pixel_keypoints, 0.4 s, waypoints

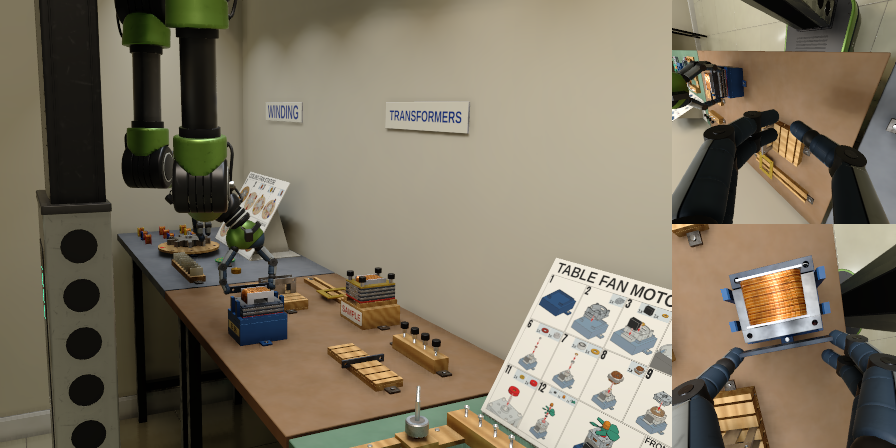R -204 144 1546, 10 99 -6, -94 7 -34, 89, tips 0 -53 145, 12 56 146, -12 50 147. L -372 26 1832, 27 86 -44, -35 51 79, 12, tips 0 16 145, 12 -14 146, -12 -14 146. Base. Camera 1340, 2 -98 -17

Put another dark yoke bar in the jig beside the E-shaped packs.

R410521497433594495395600499t500504500i500494500m500500500 L359459500365518502368507498t500500500i500500500m500500500 B500500500
